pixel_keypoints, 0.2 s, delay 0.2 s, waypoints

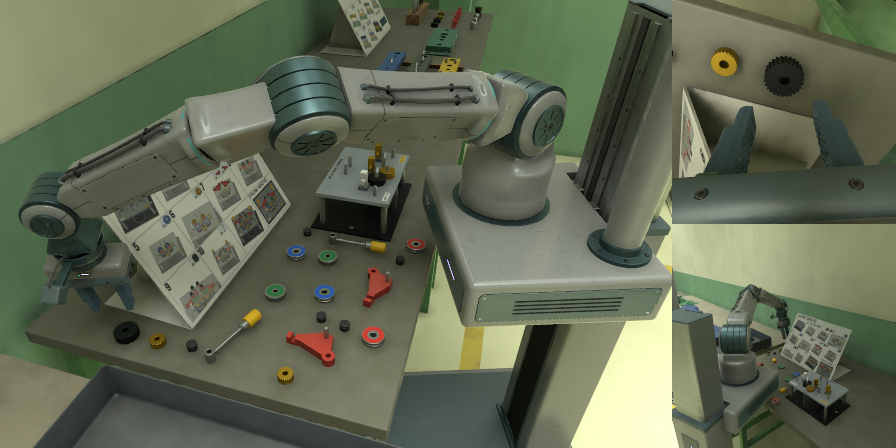R -364 127 833, 1 68 73, -100 5 -3, 44. Base. Camera 677, -1 -81 -58

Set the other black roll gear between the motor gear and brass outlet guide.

R256568524303632521259636520 B501500500
